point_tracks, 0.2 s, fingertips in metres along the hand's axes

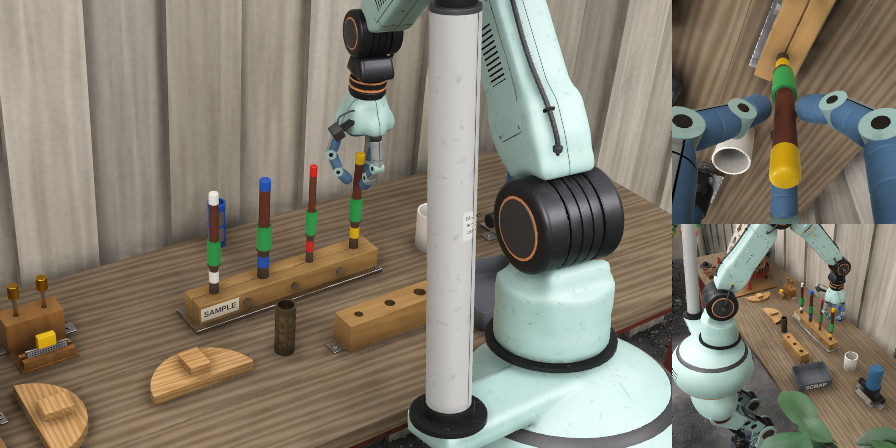R 37 -78 1814, -7 86 51, -49 -48 73, 20, tips 0 -18 146, 15 9 146, -15 9 146. Base. Camera 1046, 5 -86 -51
0: (364.3, 108.8, 1.753)
1: (364.0, 180.8, 1.799)
2: (351.7, 170.0, 1.829)
3 thumb: (0.000, -0.018, 0.146)
4 index: (0.015, 0.009, 0.146)
5 middle: (-0.015, 0.009, 0.146)
base: (0.000, 0.000, 0.000)

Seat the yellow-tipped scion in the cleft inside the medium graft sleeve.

0: (365.1, 98.2, 1.743)
1: (371.4, 176.5, 1.775)
2: (346.1, 154.6, 1.834)
3 thumb: (0.000, -0.043, 0.146)
4 index: (0.037, 0.022, 0.146)
5 middle: (-0.038, 0.022, 0.146)
